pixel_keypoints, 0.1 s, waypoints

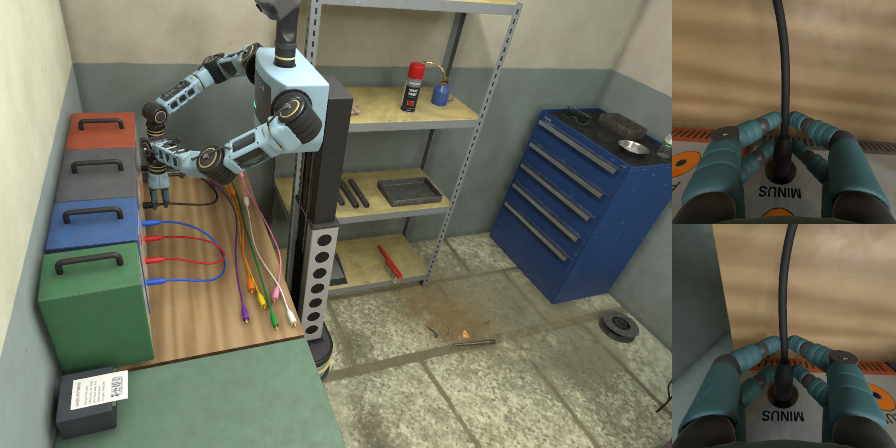R -696 -222 1801, -19 80 57, 38 59 -71, 4, tips 18 -10 130, 19 11 130, -19 16 131, -19 -16 131. L -615 -72 1619, -17 80 58, 40 59 -70, 5, tips 19 11 130, 19 -10 129, -19 -17 131, -19 15 131. Base. Camera 1916, 13 -79 -60

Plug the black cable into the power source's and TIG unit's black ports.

R320370499321407505323417493t500485501i500515501m500509500r500492500 L322422498325472491323460504t500514501i500484502m500493500r500509500 B500500501
